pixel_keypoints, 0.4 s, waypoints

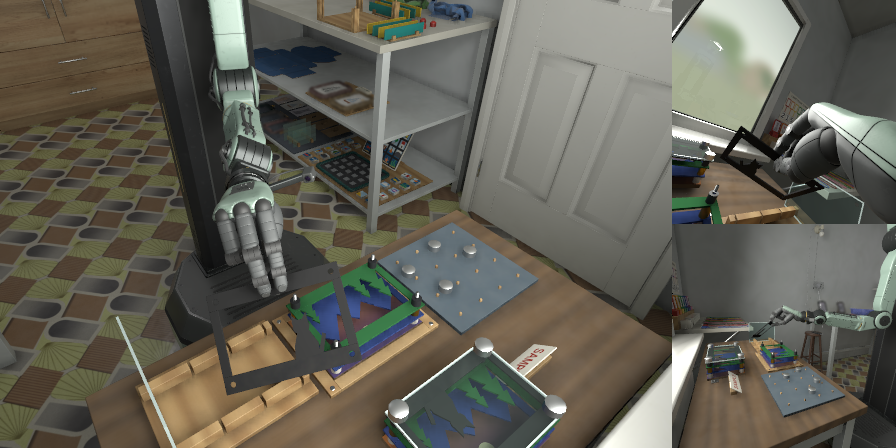R -84 75 589, 24 94 -23, -6 -22 -97, 0, tips 19 47 148, 30 64 150, 8 63 150, -13 51 67. Base. Camera 1304, 1 -79 -61

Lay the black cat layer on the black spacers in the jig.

R433472620467568581467558588t503523491i498491496m499488494r500499501 B500500500
